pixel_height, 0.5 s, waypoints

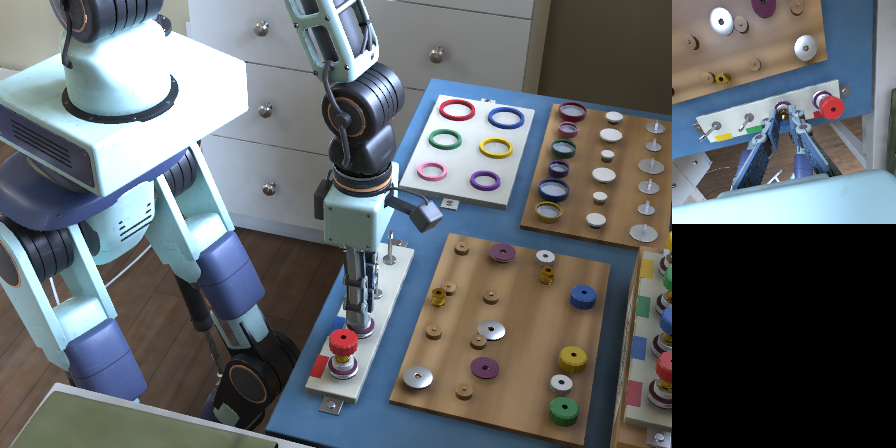R 31 815 876, 1 100 0, -30 0 -95, 17. Base. Camera 873, 0 62 78, 100 0 0

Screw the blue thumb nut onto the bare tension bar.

R359302060500500500515 B500500500
